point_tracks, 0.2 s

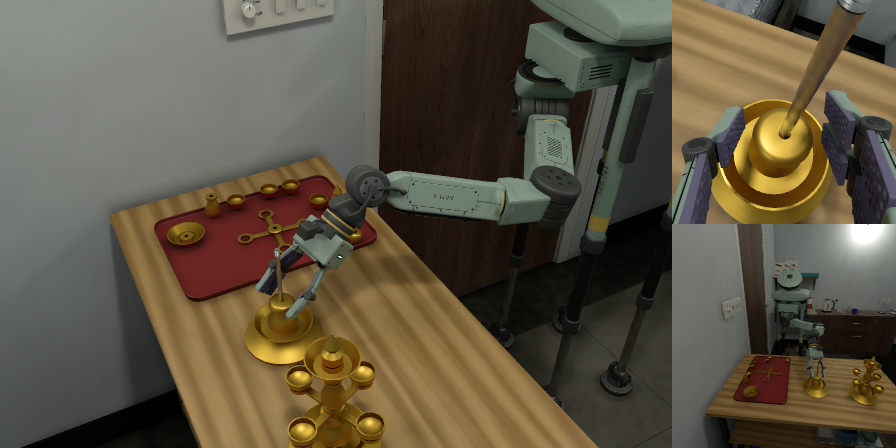R -95 128 1181, -61 79 5, -68 -55 49, 61. Base. Camera 915, -2 -80 -60
0: (322.3, 241.9, 1.175)
1: (295.4, 310.2, 1.162)
2: (266.2, 282.3, 1.201)
base: (0.000, 0.000, 0.000)

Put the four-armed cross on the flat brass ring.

0: (324.4, 238.0, 1.173)
1: (297.7, 306.3, 1.160)
2: (268.3, 278.6, 1.200)
